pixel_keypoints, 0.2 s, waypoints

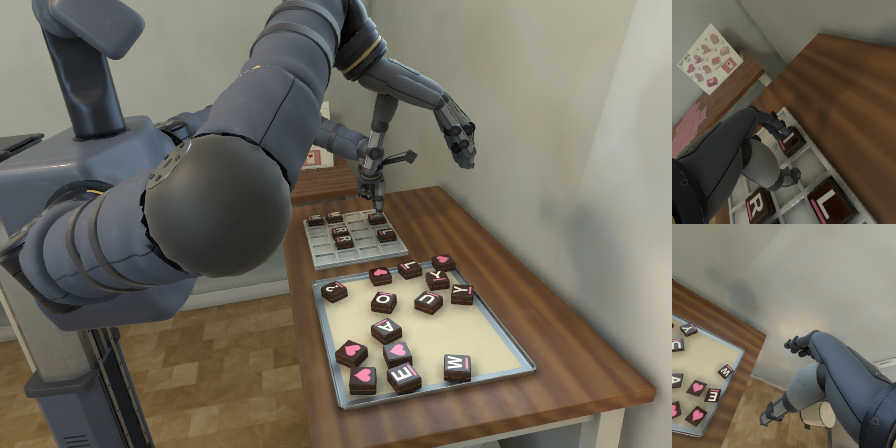R 101 -81 629, 10 91 41, 99 -11 1, 96, tips 15 -12 123, 21 106 124, 4 106 125, -13 107 122, -28 104 102. L 120 -42 1375, 10 91 41, -2 41 -91, 52, tips 15 -13 124, 24 -81 125, 7 -81 125, -10 -41 65, -22 -40 58. Camera 601, -10 -91 -41

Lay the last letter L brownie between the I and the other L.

R575259499533413499622398499 L544423458544496457550478462t500501500i500500500m500500500r500500500l501501501
